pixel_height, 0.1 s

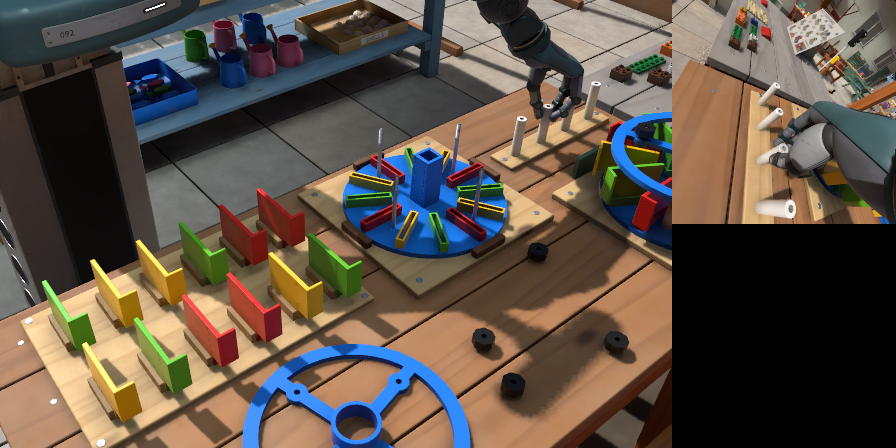R 358 619 1049, 0 100 0, 100 0 9, 7, tips 15 33 125, 22 57 126, 4 54 125. Base. Camera 680, 0 64 77, 100 0 0

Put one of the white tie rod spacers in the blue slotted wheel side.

R550093093500500500493t501510497i499492497m500498499
